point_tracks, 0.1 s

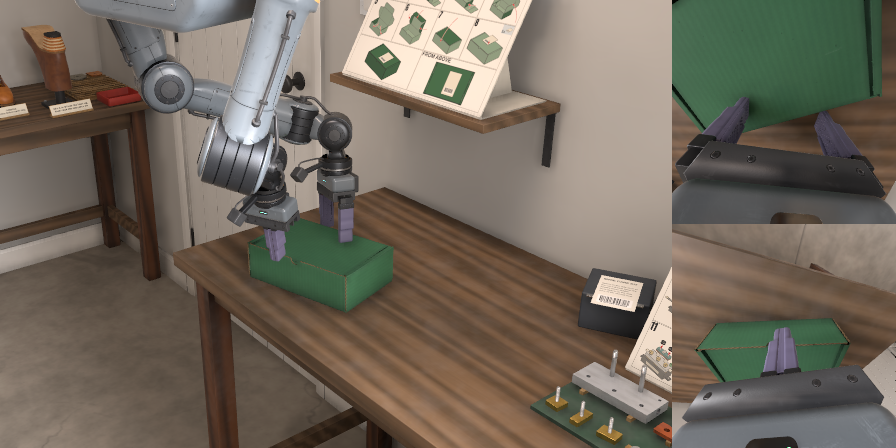R -114 55 1673, 9 83 55, -88 -19 43, 0. L 0 10 1807, 1 95 32, -37 -30 88, 93. Base. Camera 850, 0 -91 -42
0: (268.4, 199.1, 1.607)
1: (280.9, 252.2, 1.669)
2: (272.1, 250.0, 1.677)
10: (334.4, 172.4, 1.768)
11: (325.2, 219.7, 1.857)
12: (345.3, 235.8, 1.757)
base: (0.000, 0.000, 0.000)

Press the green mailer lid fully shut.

0: (268.7, 199.3, 1.606)
1: (281.2, 252.3, 1.668)
2: (272.4, 250.2, 1.676)
10: (335.2, 175.4, 1.767)
11: (325.3, 221.8, 1.856)
12: (345.7, 239.0, 1.758)
